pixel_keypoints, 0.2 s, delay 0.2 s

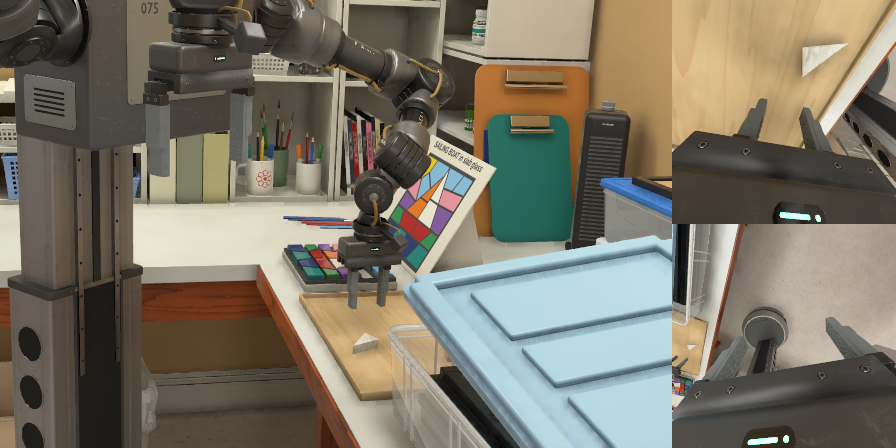R -144 -72 1055, -5 97 25, -59 18 -79, 110. L 58 143 1846, -5 97 25, -93 5 -36, 47. Base. Camera 673, 5 -97 -25

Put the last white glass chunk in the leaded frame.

R367229500405388500321410500 L537542466515633478551641455 B500500500
